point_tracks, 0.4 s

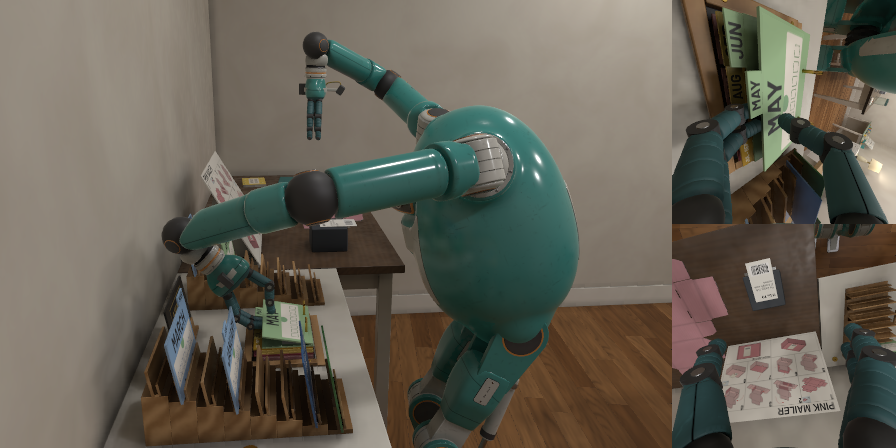R -59 -266 1650, -1 96 28, -2 28 -96, 126, tips 0 -75 146, 12 74 147, -12 74 147. L -136 176 1179, 69 66 30, 71 -69 -13, 17, tips 0 2 142, 12 -32 147, -12 -32 147. Base. Camera 576, 1 -96 -28
0: (314.6, 87.1, 1.616)
1: (315.9, 127.0, 1.720)
2: (312.9, 133.6, 1.580)
3: (0.000, -0.075, 0.146)
4: (0.012, 0.074, 0.147)
5: (-0.012, 0.074, 0.147)
10: (224.6, 271.9, 1.143)
11: (275.0, 302.8, 1.176)
12: (262.2, 315.1, 1.181)
13: (0.000, 0.002, 0.142)
14: (0.012, -0.032, 0.147)
15: (-0.012, -0.032, 0.147)
base: (0.000, 0.000, 0.000)

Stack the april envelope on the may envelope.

10: (215.6, 257.1, 1.144)
11: (263.0, 292.4, 1.179)
12: (249.2, 303.6, 1.182)
14: (0.012, -0.032, 0.146)
